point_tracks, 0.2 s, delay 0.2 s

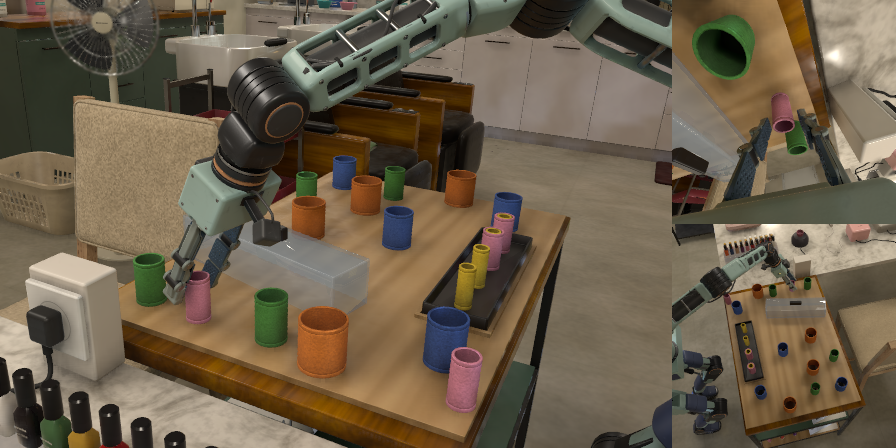R -182 71 817, -40 71 58, -60 28 -75, 48. Base. Camera 443, 4 -93 -37
0: (221.3, 211.0, 0.747)
1: (213.2, 269.0, 0.842)
2: (172.7, 287.3, 0.791)
base: (0.000, 0.000, 0.000)

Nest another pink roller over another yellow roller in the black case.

0: (222.3, 217.3, 0.750)
1: (200.5, 280.7, 0.827)
2: (188.5, 286.3, 0.812)
